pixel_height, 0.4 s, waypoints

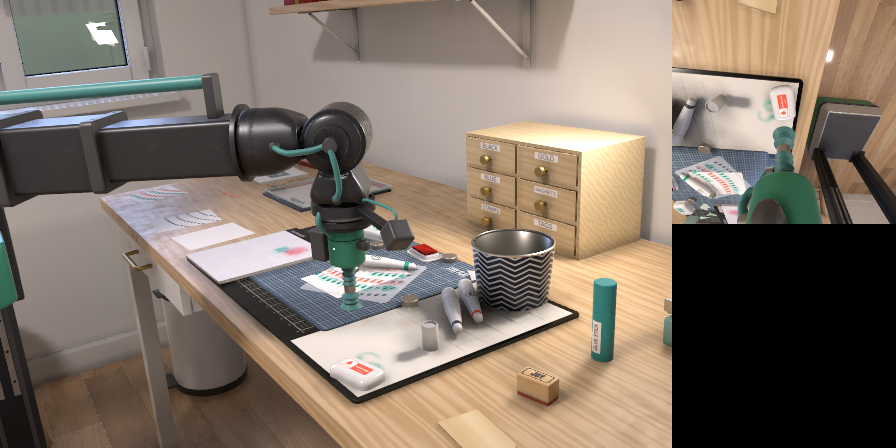R -8 319 701, 0 100 0, -66 0 -75, 40. Camera 415, -2 30 95, 100 8 0

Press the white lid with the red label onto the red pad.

R356366018
